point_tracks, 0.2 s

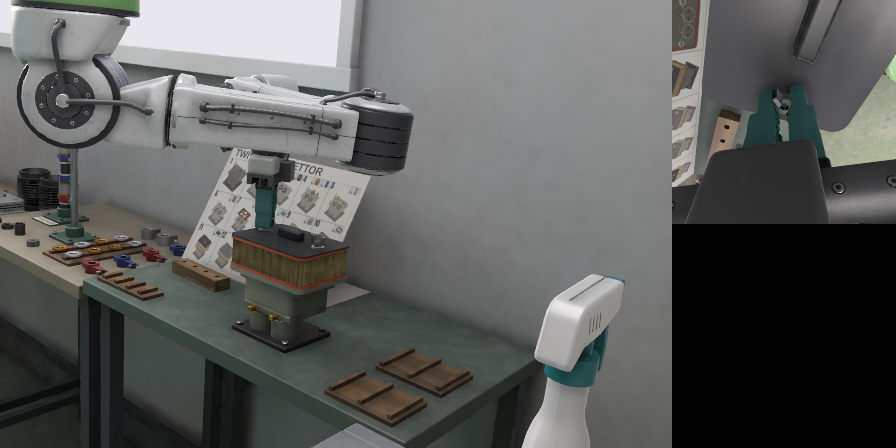R -130 -7 1259, -9 97 24, -20 22 -95, 12. Base. Camera 1306, 8 -97 -24
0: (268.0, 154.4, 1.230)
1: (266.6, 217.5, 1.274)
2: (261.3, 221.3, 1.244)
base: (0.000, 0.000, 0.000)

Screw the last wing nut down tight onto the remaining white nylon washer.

0: (268.2, 154.0, 1.230)
1: (268.9, 215.5, 1.288)
2: (259.1, 222.6, 1.230)
